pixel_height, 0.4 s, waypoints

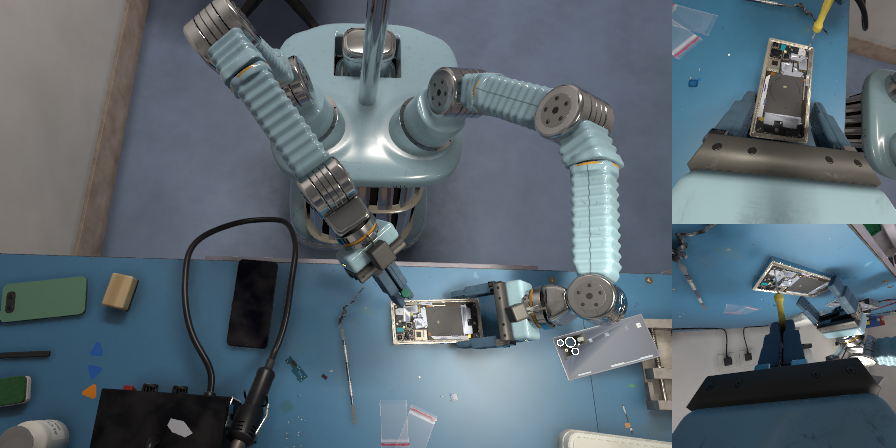R 118 832 174, 55 57 -61, 75 -1 66, 8. L 238 907 146, -74 67 -2, -3 0 100, 77. Camera 930, 1 94 34, 100 -1 0

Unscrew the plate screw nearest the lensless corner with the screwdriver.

R399295095500470500492 L462318023500500500490
